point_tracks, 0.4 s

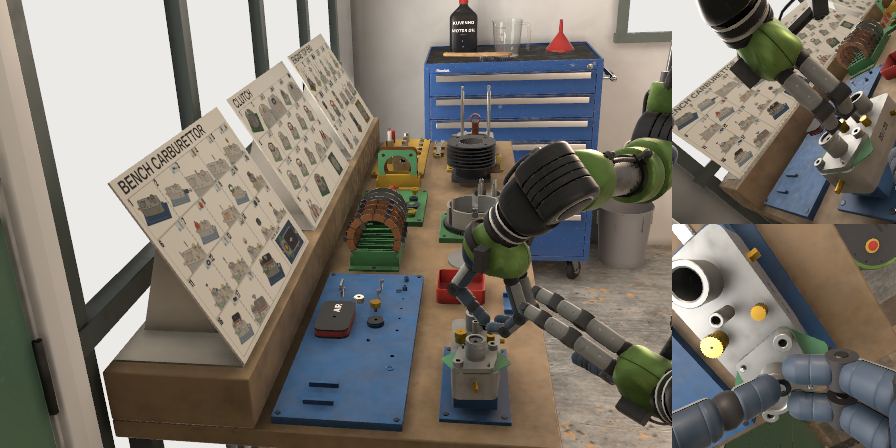R 208 140 980, 2 92 40, 76 25 -60, 2, tips 0 -10 129, 12 8 130, -12 9 131. L 261 127 842, -57 -33 75, 55 53 64, 126, tips 0 75 145, 12 -74 147, -12 -74 147. Base. Camera 608, -6 -93 -37
0: (495.2, 246.1, 0.932)
1: (482.0, 323.9, 0.987)
2: (496.2, 329.2, 0.974)
3: (0.000, -0.010, 0.129)
4: (0.012, 0.008, 0.130)
5: (-0.012, 0.009, 0.131)
10: (653.9, 384.5, 0.751)
11: (581.6, 358.9, 0.889)
12: (537.4, 303.9, 0.795)
13: (0.000, 0.075, 0.145)
14: (0.012, -0.074, 0.147)
15: (-0.012, -0.074, 0.147)
base: (0.000, 0.000, 0.000)

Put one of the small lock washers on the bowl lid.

0: (499.4, 254.2, 0.945)
1: (486.2, 330.8, 0.999)
2: (499.3, 335.7, 0.987)
3: (0.000, -0.009, 0.129)
5: (-0.012, 0.007, 0.130)
10: (654.0, 384.3, 0.751)
11: (581.7, 358.8, 0.889)
12: (537.5, 303.7, 0.795)
